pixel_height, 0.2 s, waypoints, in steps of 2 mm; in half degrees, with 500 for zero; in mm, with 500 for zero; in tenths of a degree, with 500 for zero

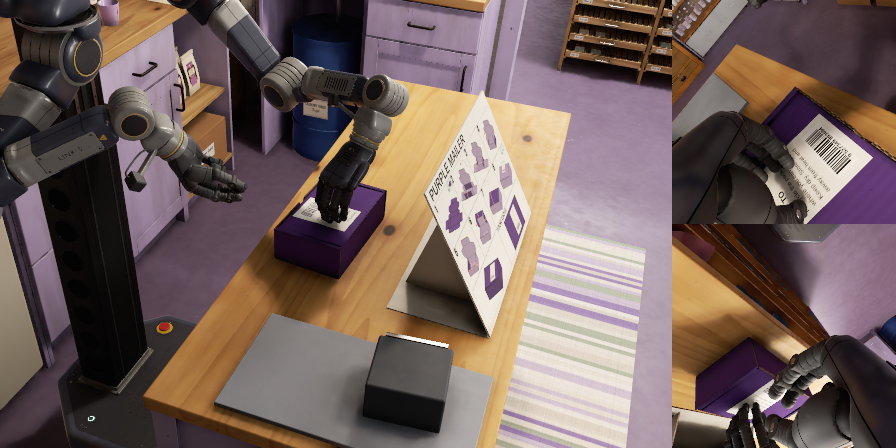R -147 729 1100, 94 34 2, -30 82 49, 12, tips 15 33 124, 24 60 125, 6 60 125, -10 40 66, -22 39 60. L 34 819 1186, 1 100 5, 66 -5 75, 34, tips 15 -24 124, 21 -69 125, 3 -77 128, -13 -70 122, -27 -72 109. Base. Camera 1810, 2 59 81, 100 -4 0

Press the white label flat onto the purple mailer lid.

R226196544499523500501t500499500i500500500m500500500r500500500l500501499 L333208492502500500499t500499500i500500500m500502500l500500500 B500500500
